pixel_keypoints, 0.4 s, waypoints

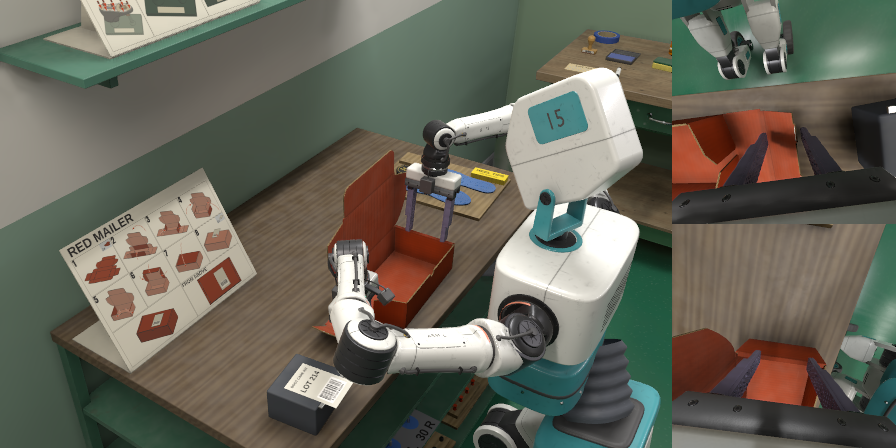R 230 18 1823, -5 88 47, 86 28 -43, 84. L 48 259 1562, 8 76 64, -51 58 -63, 60. Base. Camera 1106, 0 -84 -55

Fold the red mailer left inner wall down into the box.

R594452504570506504608524504 L517624504 B500500500
